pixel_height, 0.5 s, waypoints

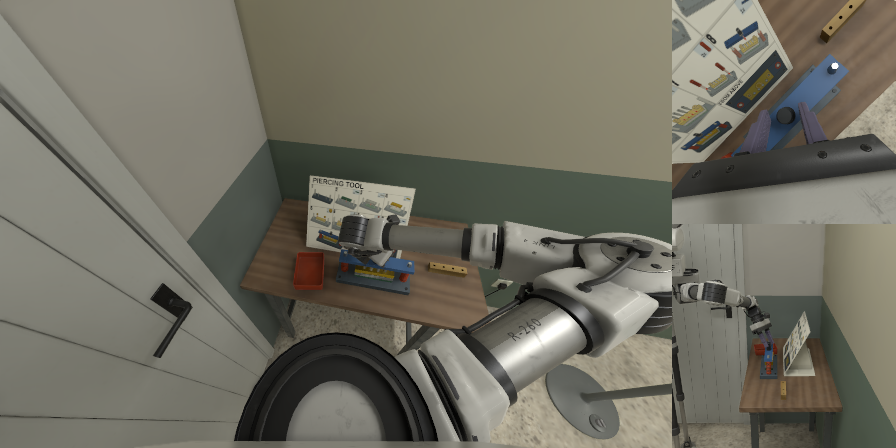R 122 565 379, 36 86 35, 70 -1 -71, 40. Base. Head 0 49. Camera 707, 0 75 66, 100 0 0

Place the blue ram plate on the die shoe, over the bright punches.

R387244192500500500500 B500500500
